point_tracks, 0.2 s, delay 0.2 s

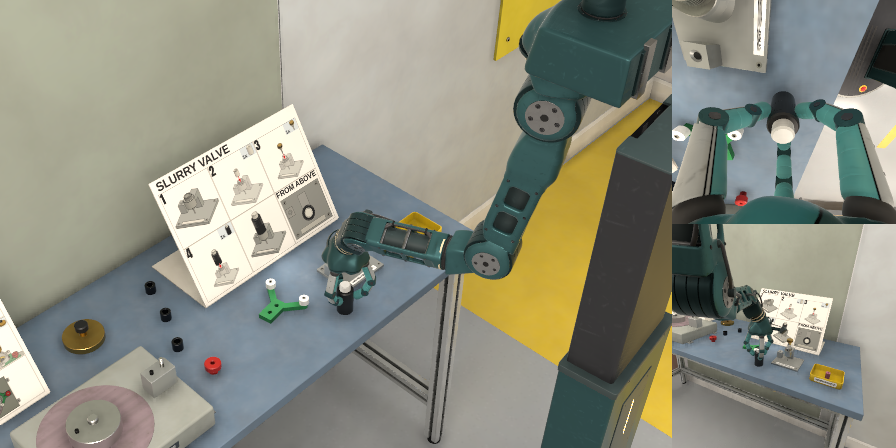R 20 149 2051, 0 76 65, 42 59 -69, 33, tips 0 -26 150, 20 12 150, -21 12 149. Base. Camera 1497, 0 -76 -65
0: (344.9, 250.9, 1.973)
1: (339.3, 284.4, 2.069)
2: (349.8, 300.1, 2.033)
3: (0.000, -0.026, 0.150)
4: (0.020, 0.012, 0.150)
5: (-0.021, 0.012, 0.149)
base: (0.000, 0.000, 0.000)

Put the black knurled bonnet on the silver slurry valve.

0: (345.3, 254.6, 1.979)
1: (338.3, 285.8, 2.080)
2: (351.4, 305.5, 2.035)
3: (0.000, -0.030, 0.153)
4: (0.026, 0.015, 0.152)
5: (-0.026, 0.015, 0.152)
